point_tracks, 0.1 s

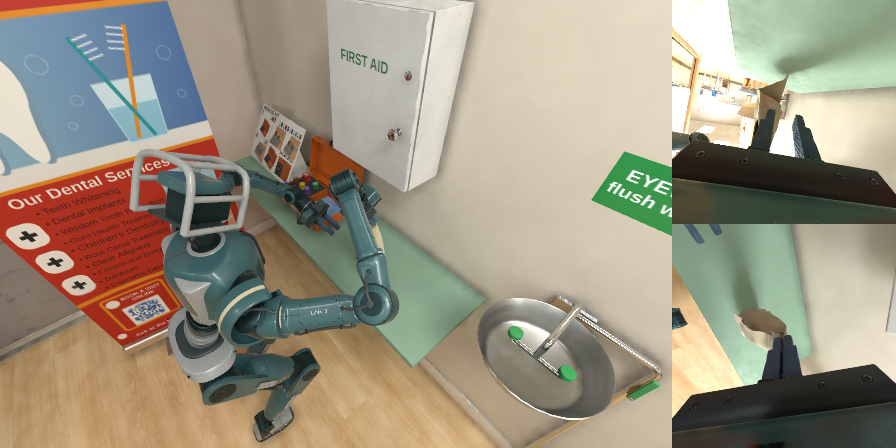R 110 -12 936, 43 43 80, 69 -72 2, 2. L -8 21 1155, 75 64 -15, 59 -56 57, 26. Base. Camera 935, -4 -73 -69
0: (356.5, 199.9, 0.841)
1: (368.7, 221.8, 0.936)
2: (373.6, 216.6, 0.936)
10: (309.3, 208.3, 1.174)
11: (336.6, 225.1, 1.168)
12: (329.3, 232.1, 1.142)
base: (0.000, 0.000, 0.000)

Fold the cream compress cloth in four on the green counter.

0: (356.5, 199.9, 0.841)
1: (368.9, 221.5, 0.936)
2: (373.4, 216.8, 0.936)
10: (312.6, 214.3, 1.166)
11: (339.3, 232.0, 1.152)
12: (331.9, 238.5, 1.129)
base: (0.000, 0.000, 0.001)
